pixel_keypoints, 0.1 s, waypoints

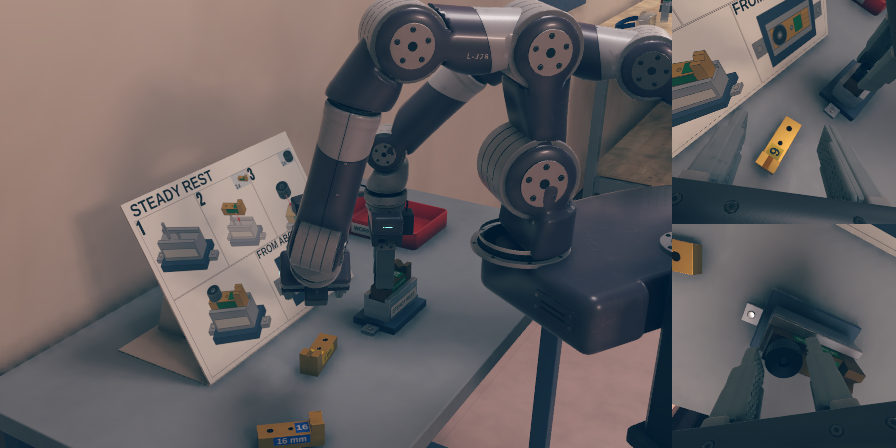R 79 84 1457, 0 92 40, -4 -40 92, 40. L -33 95 1297, -5 31 95, 100 -3 6, 65. Base. Camera 756, 0 -91 -40

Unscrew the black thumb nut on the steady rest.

R548475500548586500544562500 L478561500505592500449595500
